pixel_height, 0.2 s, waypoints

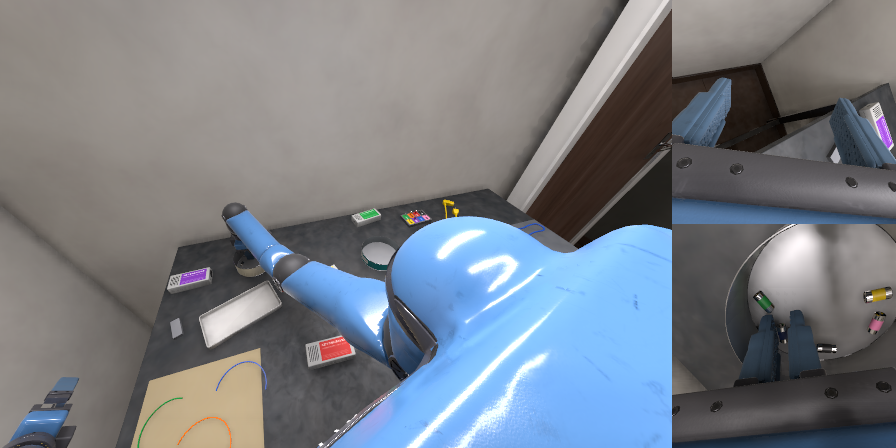R -336 675 586, -5 99 10, 14 10 -98, 14. L -557 564 83, -64 58 50, 26 -45 85, 94. Base. Head -46 41. Camera 694, 0 66 75, 100 0 0

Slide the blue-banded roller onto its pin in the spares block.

R250255018500500500500 L049412130 B500500500 E500500
